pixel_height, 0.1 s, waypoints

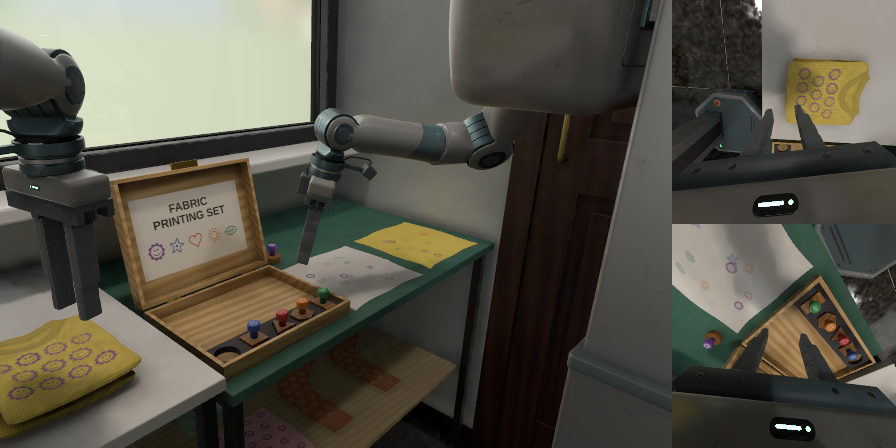R -54 391 942, -23 97 -1, -3 -1 -100, 57. L -310 299 539, 0 100 0, -87 0 49, 40. Base. Camera 502, 1 33 94, 100 -3 0

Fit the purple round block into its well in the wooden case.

R302235111500484505502 L076301203500499500500 B500500500
